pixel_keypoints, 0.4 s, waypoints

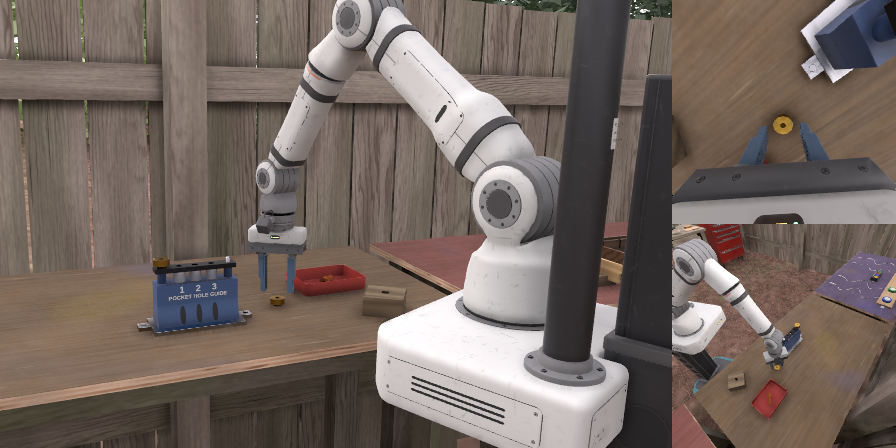R -120 125 1403, -3 98 21, -99 -5 12, 44. Base. Camera 469, 3 -98 -21

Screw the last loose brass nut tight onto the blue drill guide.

R441520503456606505424605501
